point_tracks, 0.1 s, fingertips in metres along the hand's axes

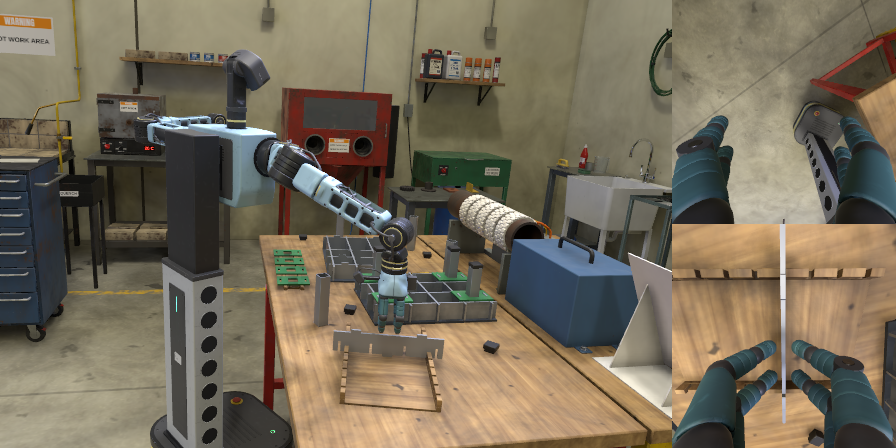R 125 235 1226, -5 97 25, 6 -25 97, 15, tips 19 -15 131, 19 16 131, -19 16 131, -19 -15 131. L -512 -214 2235, -6 97 25, 92 15 -37, 112, tips 19 66 131, 19 -66 131, -19 -66 131, -19 66 131. Base. Camera 619, 6 -97 -25
0: (392.4, 275.3, 1.195)
1: (388.6, 326.8, 1.209)
2: (388.0, 320.3, 1.243)
3 thumb: (0.019, -0.015, 0.131)
4 index: (0.019, 0.016, 0.131)
5 middle: (-0.019, 0.016, 0.131)
6 ring: (-0.019, -0.015, 0.131)
10: (215.1, 144.7, 2.204)
11: (228.1, 174.7, 2.210)
12: (202.5, 171.1, 2.259)
13 thumb: (0.019, 0.066, 0.131)
14 index: (0.019, -0.066, 0.131)
15 middle: (-0.019, -0.066, 0.131)
16 ring: (-0.019, 0.066, 0.131)
base: (0.000, 0.000, 0.000)

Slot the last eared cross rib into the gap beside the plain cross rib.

0: (391.7, 284.2, 1.200)
1: (387.7, 334.5, 1.218)
2: (387.2, 329.4, 1.243)
3 thumb: (0.019, -0.011, 0.131)
4 index: (0.019, 0.011, 0.131)
5 middle: (-0.019, 0.011, 0.131)
6 ring: (-0.019, -0.011, 0.131)
10: (215.1, 144.6, 2.205)
11: (228.1, 174.6, 2.210)
12: (202.5, 171.1, 2.259)
